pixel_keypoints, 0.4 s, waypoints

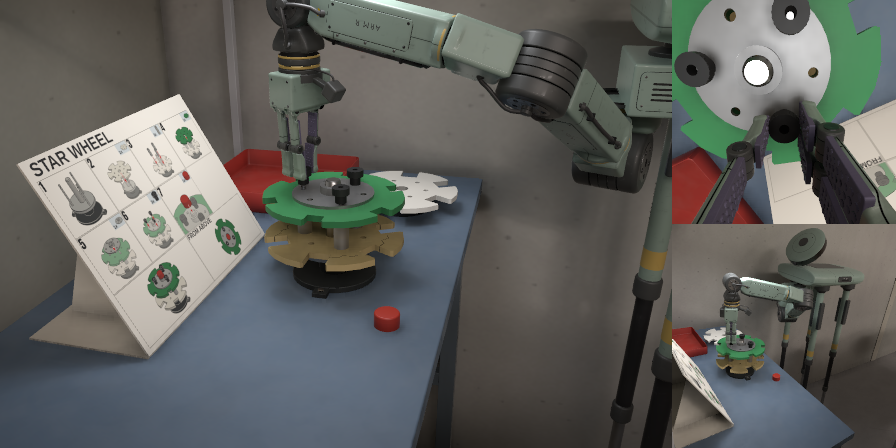R -53 -96 1072, 1 92 39, -69 29 -67, 25. Base. Camera 1380, -1 -92 -39

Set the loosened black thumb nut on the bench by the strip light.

R468257521482368509459371529
